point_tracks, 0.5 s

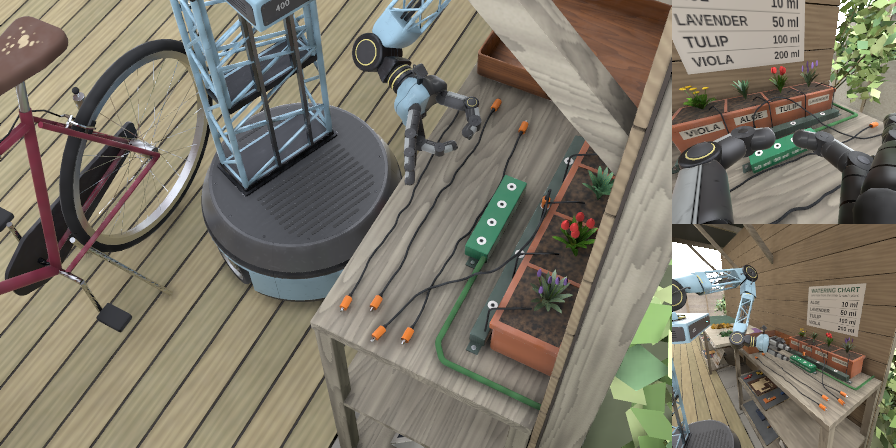R 252 -164 1703, 59 71 -37, -80 58 -17, 21, tips 0 -23 158, 30 125 157, 0 21 160, -30 125 156. Camera 1506, -8 -55 -83
0: (423.2, 101.0, 1.748)
1: (468.9, 135.1, 1.706)
2: (453.2, 146.5, 1.700)
3: (0.000, -0.023, 0.158)
4: (0.030, 0.125, 0.157)
5: (0.000, 0.021, 0.160)
6: (-0.030, 0.125, 0.156)

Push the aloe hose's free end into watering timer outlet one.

0: (420.3, 105.8, 1.747)
1: (445.2, 143.9, 1.671)
2: (430.4, 156.1, 1.692)
6: (-0.030, 0.124, 0.157)
